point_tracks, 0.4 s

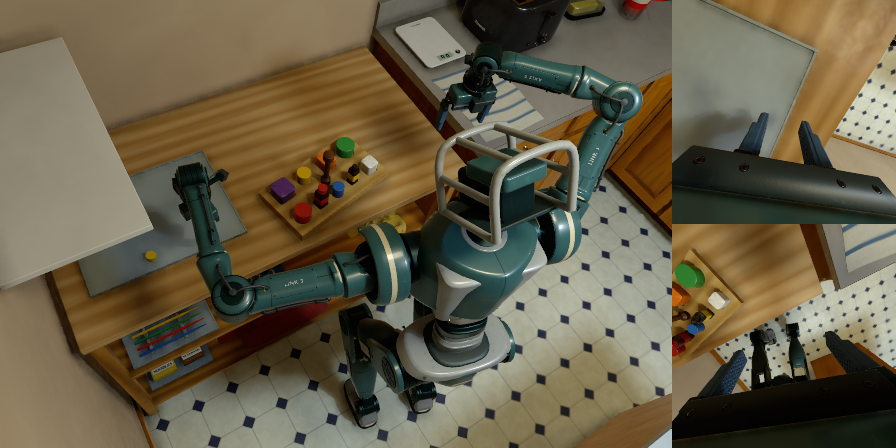R 325 -270 1386, -10 51 85, 95 -20 22, 110. L -343 1 1370, -9 51 86, 61 71 -36, 43. Base. Camera 1299, 10 -52 -85
0: (473.5, 86.4, 1.284)
1: (436.4, 123.8, 1.372)
2: (481.0, 116.1, 1.401)
10: (196.4, 197.9, 1.267)
11: (209.0, 232.0, 1.359)
12: (196.4, 214.8, 1.381)
base: (0.000, 0.000, 0.000)

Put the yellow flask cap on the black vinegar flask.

0: (473.4, 86.4, 1.284)
1: (436.3, 123.7, 1.372)
2: (481.0, 116.1, 1.401)
10: (177.5, 205.4, 1.260)
11: (194.4, 236.8, 1.356)
12: (176.1, 223.7, 1.370)
